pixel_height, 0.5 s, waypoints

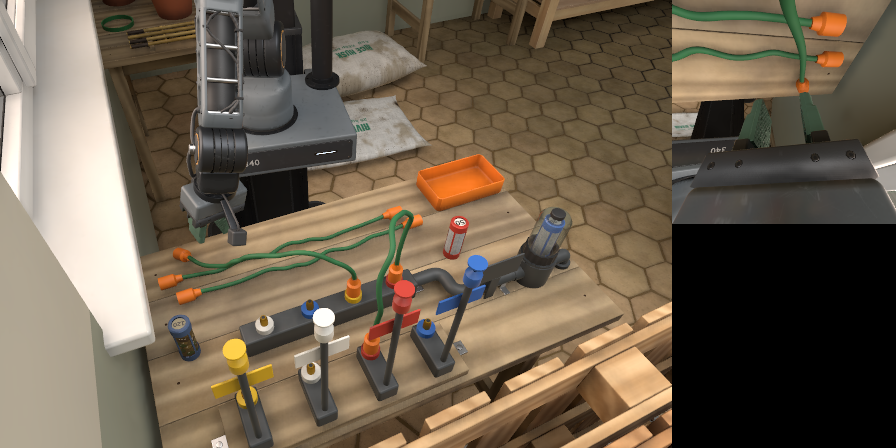R -221 648 596, -27 96 4, -74 -18 -65, 38. Base. Camera 752, 1 73 68, 100 -1 0

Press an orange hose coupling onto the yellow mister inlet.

R172233078527481499500 B500500500
